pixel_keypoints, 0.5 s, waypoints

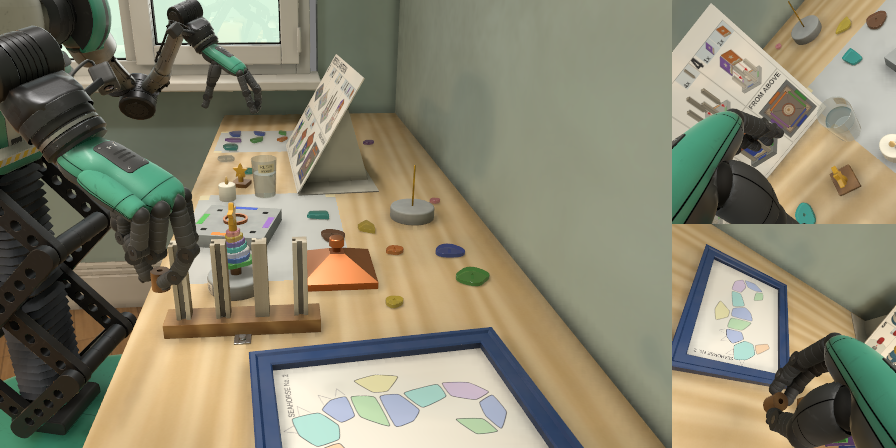R -175 46 566, -1 92 39, 98 9 -19, 9, tips 15 34 124, 24 60 125, 6 58 125, -10 42 56, -22 42 51. L -247 -276 1342, -5 91 40, -98 -12 14, 96, tips 15 12 123, 21 -106 124, 4 -106 125, -13 -107 122, -28 -104 102. Base. Camera 1268, 0 -92 -40

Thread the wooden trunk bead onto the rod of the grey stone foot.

R352317600353483587371482601t500508497i499497499m500496499r500499501l501499500 L392243500 B500500500
